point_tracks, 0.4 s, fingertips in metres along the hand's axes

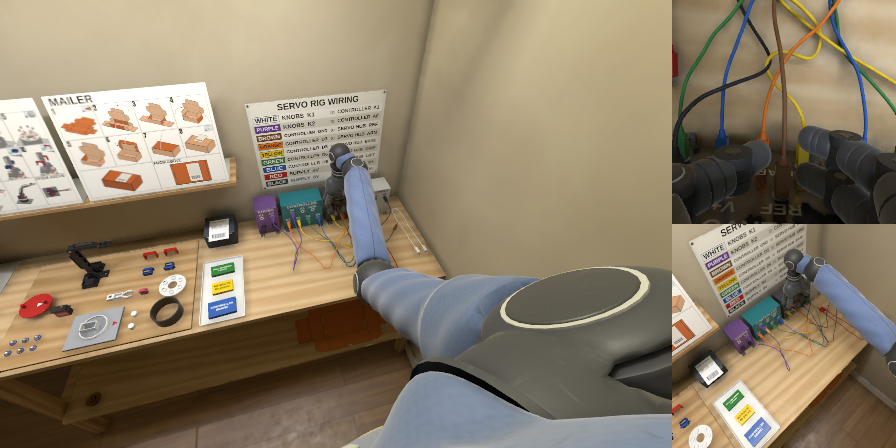R 13 -63 1246, 0 70 71, -97 18 -17, 19, tips 0 -21 176, 15 20 178, -15 20 178. Base. Head -34 45. Camera 944, 0 -70 -71
0: (338.4, 185.1, 1.161)
1: (342.6, 207.1, 1.250)
2: (333.6, 208.7, 1.243)
3 thumb: (0.000, -0.021, 0.176)
4 index: (0.015, 0.020, 0.178)
5 middle: (-0.015, 0.020, 0.178)
base: (0.000, 0.000, 0.000)
head: (-0.586, 0.784)

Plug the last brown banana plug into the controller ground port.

0: (344.8, 180.1, 1.133)
1: (348.7, 203.2, 1.221)
2: (339.4, 204.4, 1.215)
5 middle: (-0.015, 0.021, 0.178)
head: (-0.584, 0.784)
